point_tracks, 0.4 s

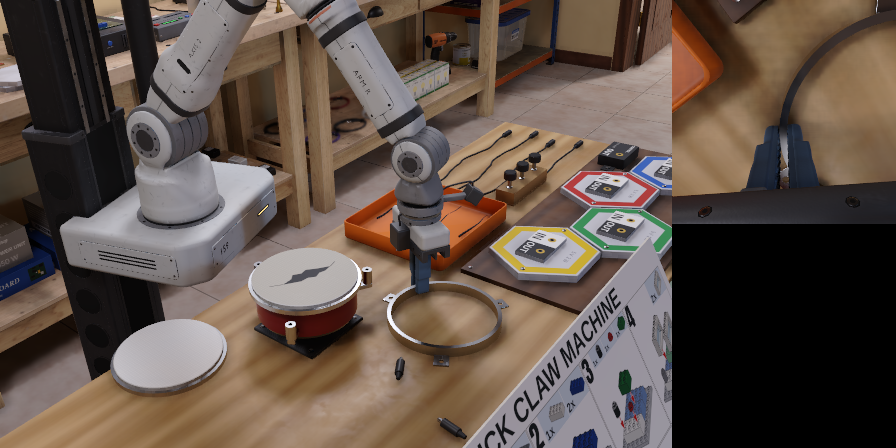R 135 95 1173, 5 88 48, 34 44 -83, 6. Base. Camera 673, -5 -88 -48
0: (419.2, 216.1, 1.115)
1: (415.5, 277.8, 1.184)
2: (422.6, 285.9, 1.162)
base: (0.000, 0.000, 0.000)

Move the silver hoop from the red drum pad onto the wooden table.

0: (418.9, 216.5, 1.116)
1: (412.0, 274.4, 1.194)
2: (425.6, 290.1, 1.153)
